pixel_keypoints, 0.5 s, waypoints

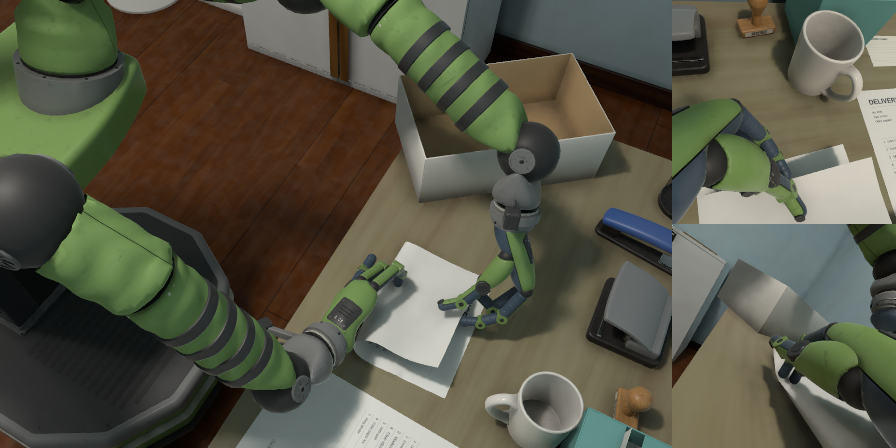R 59 129 1031, 37 14 92, 54 -84 -9, 0, tips 54 104 113, 23 92 144, 6 93 143. L 175 123 951, -65 61 45, -74 -65 -18, 10, tips 16 -22 147, 15 -61 144, 6 -32 79. Camera 909, -2 -57 -82

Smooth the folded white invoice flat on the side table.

R510619502532630502539614502t500500500i500499500m500498500 L690507477625586485643606481t499502500i500501500m500499502
